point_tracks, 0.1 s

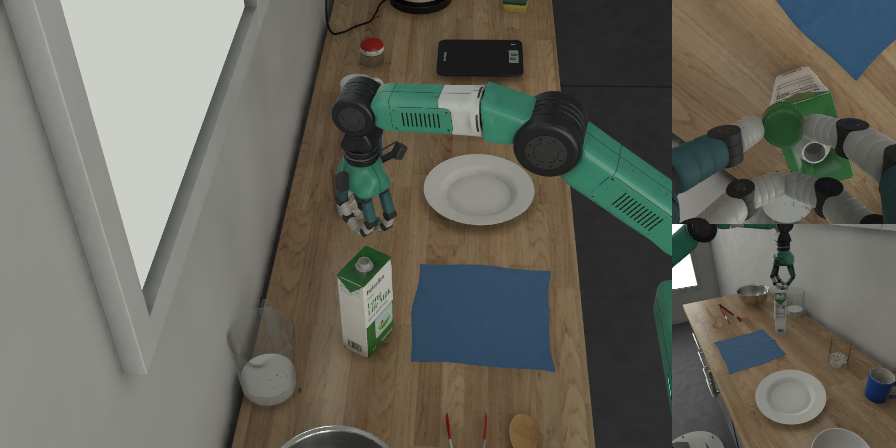R 52 -1 1715, 6 74 67, 60 51 -62, 21, tips 18 -18 146, 18 19 146, -18 6 142, -18 -6 142. Camera 1404, -6 -74 -67
0: (361.5, 169.5, 1.635)
1: (357.5, 216.7, 1.728)
2: (372.0, 228.6, 1.702)
3: (0.018, -0.018, 0.146)
4: (0.018, 0.019, 0.146)
5: (-0.018, 0.006, 0.142)
6: (-0.018, -0.006, 0.142)

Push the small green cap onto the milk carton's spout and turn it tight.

0: (356.0, 188.6, 1.614)
1: (353.5, 238.4, 1.701)
2: (365.5, 244.7, 1.688)
3: (0.018, -0.004, 0.141)
4: (0.018, 0.000, 0.139)
5: (-0.018, -0.001, 0.139)
6: (-0.018, 0.001, 0.139)
